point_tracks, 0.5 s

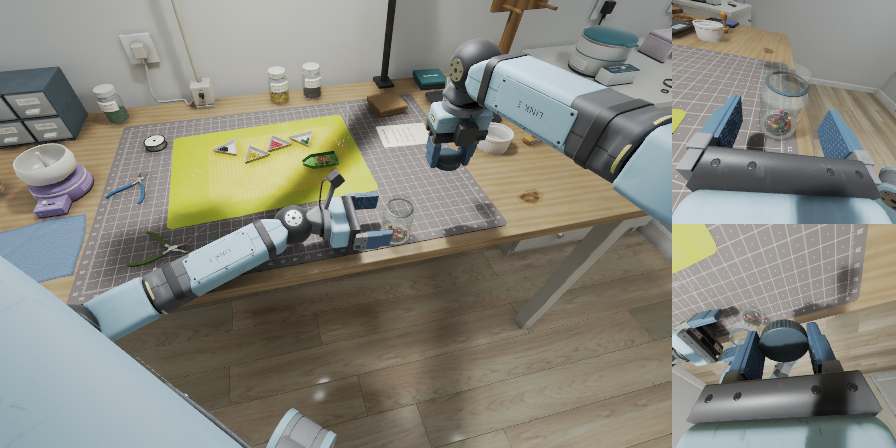R 216 -131 657, 0 66 75, 99 -9 7, 53. L 86 -10 695, 98 -7 18, 18 74 -65, 94. Camera 576, 0 -66 -75
0: (464.3, 97.2, 0.566)
1: (428.3, 156.5, 0.654)
2: (464.7, 153.9, 0.659)
10: (319.0, 222.2, 0.673)
11: (384.5, 239.3, 0.657)
12: (370.1, 198.8, 0.732)

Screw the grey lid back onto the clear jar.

0: (417.8, 129.4, 0.552)
1: (389.8, 185.5, 0.640)
2: (422.2, 183.1, 0.645)
10: (340.2, 222.5, 0.685)
11: (404.2, 237.6, 0.672)
12: (389.5, 201.0, 0.741)
